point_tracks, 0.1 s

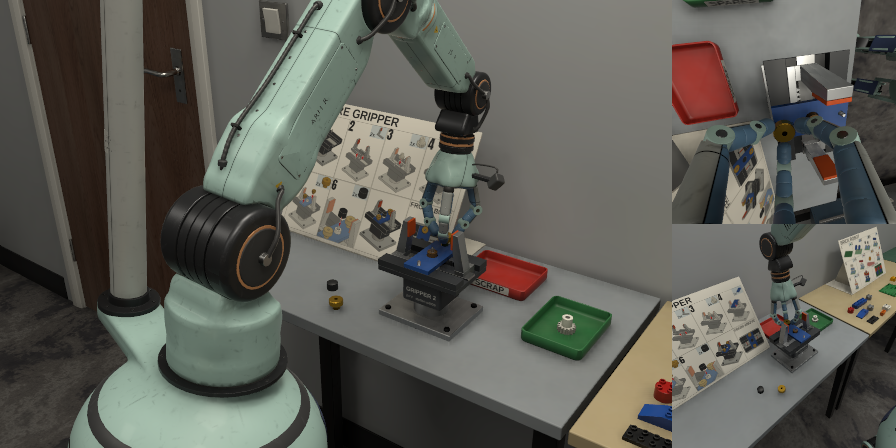R 196 13 1386, -7 94 33, -97 2 -26, 27, tips 0 -20 146, 19 11 147, -19 11 147. Base. Camera 1562, -3 -90 -44
0: (452.7, 165.5, 1.346)
1: (457.0, 230.1, 1.392)
2: (432.7, 230.8, 1.380)
3: (0.000, -0.020, 0.146)
4: (0.019, 0.011, 0.147)
5: (-0.019, 0.011, 0.147)
base: (0.000, 0.000, 0.000)

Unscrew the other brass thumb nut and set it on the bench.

0: (452.5, 164.4, 1.346)
1: (458.7, 231.4, 1.380)
2: (431.3, 227.5, 1.390)
3: (0.000, -0.021, 0.145)
4: (0.019, 0.012, 0.147)
5: (-0.021, 0.011, 0.147)
